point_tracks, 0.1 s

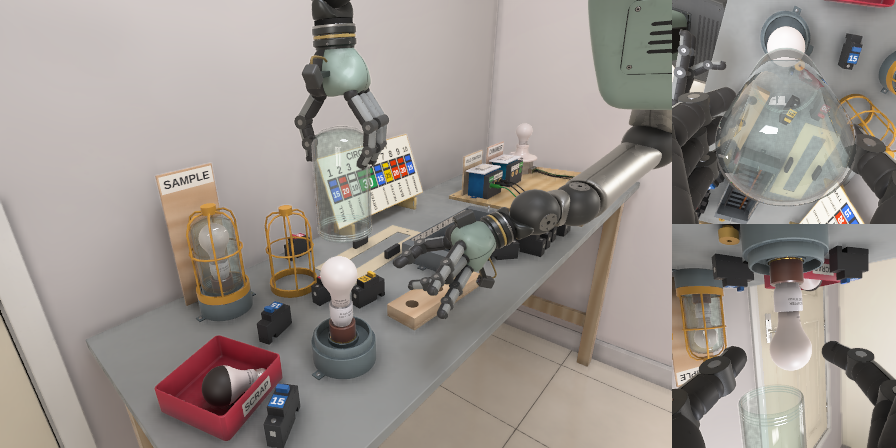R 126 81 697, -90 43 0, 18 37 -91, 57, tips 0 -38 145, 23 100 131, 0 36 146, -23 99 132. L 8 -108 624, 7 92 39, -90 -11 42, 82, tips 0 52 145, 23 -42 147, 0 -48 146, -23 -42 146. Base. Camera 494, -6 -92 -38
0: (473.1, 240.1, 0.697)
1: (401.8, 260.4, 0.731)
2: (417.4, 282.1, 0.662)
3: (0.000, -0.038, 0.145)
4: (0.023, 0.100, 0.131)
5: (0.000, 0.036, 0.146)
6: (-0.023, 0.099, 0.132)
10: (335.3, 67.5, 0.578)
11: (311.2, 150.6, 0.645)
12: (372.0, 153.1, 0.603)
13: (0.000, 0.052, 0.145)
14: (0.023, -0.042, 0.147)
15: (0.000, -0.048, 0.146)
16: (-0.023, -0.042, 0.146)
base: (0.000, 0.000, 0.000)

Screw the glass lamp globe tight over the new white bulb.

0: (473.1, 240.0, 0.696)
1: (401.7, 260.2, 0.731)
2: (417.3, 282.1, 0.661)
3: (0.000, -0.039, 0.145)
4: (0.023, 0.103, 0.128)
5: (0.000, 0.037, 0.146)
6: (-0.023, 0.103, 0.128)
10: (326.8, 85.7, 0.562)
11: (305.4, 170.3, 0.621)
12: (361.2, 171.7, 0.594)
13: (0.000, 0.032, 0.144)
14: (0.023, -0.032, 0.146)
15: (0.000, -0.032, 0.145)
16: (-0.023, -0.030, 0.145)
